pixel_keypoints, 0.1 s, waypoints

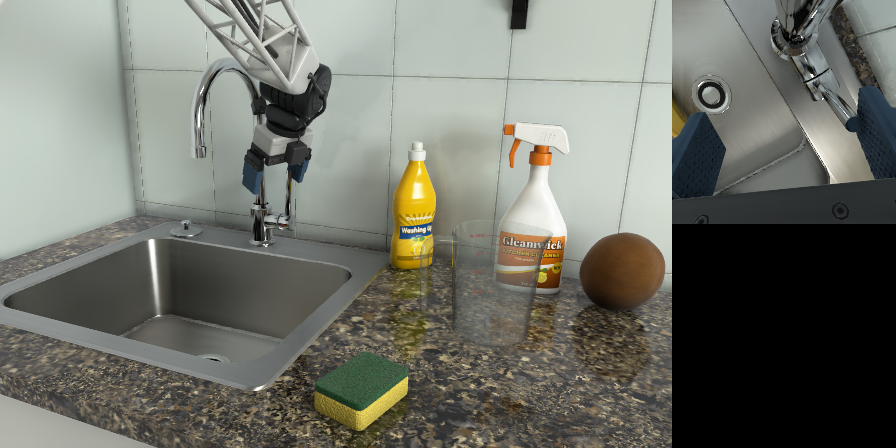R -114 -85 1043, -25 79 56, 70 -25 67, 94. Camera 366, 1 -96 -28

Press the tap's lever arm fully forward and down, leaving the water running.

R446347485407443485455426486
